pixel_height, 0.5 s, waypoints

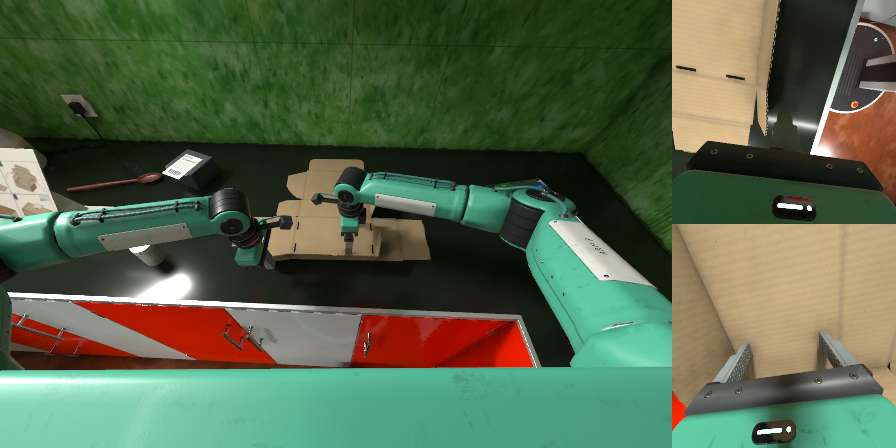R 39 637 454, 0 100 0, 3 0 100, 100. L -170 582 325, 17 99 0, -2 0 -100, 0. Base. Head 0 52. Camera 652, 0 79 62, 100 0 0

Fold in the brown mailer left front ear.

R347236006501500500501 L270254030500500500501 B500500500
